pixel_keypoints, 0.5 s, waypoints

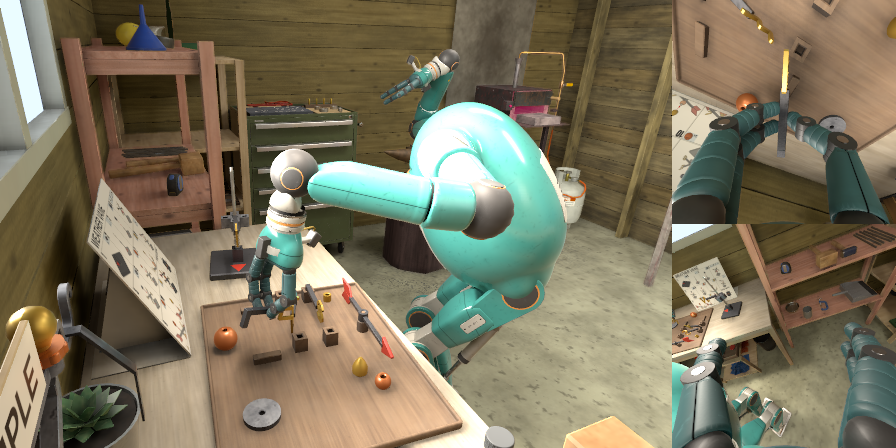R 192 -431 1514, -83 55 -9, -22 -17 96, 126, tips 0 -75 146, 12 74 147, -12 74 147. L -112 139 748, -22 92 34, 68 39 -62, 4, tips 0 10 145, 12 -11 146, -12 -11 146. Base. Camera 525, 2 -93 -37

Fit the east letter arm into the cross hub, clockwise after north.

R584281500 L427496556404592536404585538t500480489i500516493m500516493 B500500500
